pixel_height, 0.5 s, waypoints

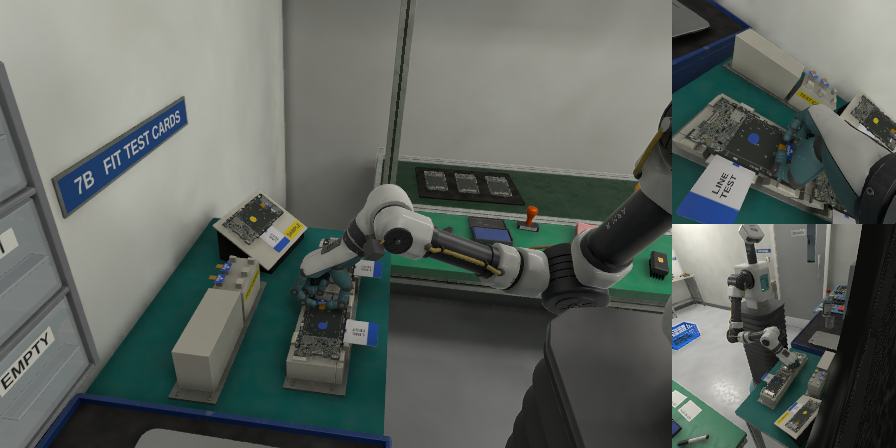R -7 548 620, -2 99 -14, -99 0 13, 8, tips 18 30 107, 18 61 108, 7 44 71, -10 41 62, -22 40 56. Base. Camera 594, 2 51 86, 100 -4 0

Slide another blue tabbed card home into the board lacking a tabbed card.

R319304045500500500493t499506498i500495498m500500499r500499500l501499500 B500500500
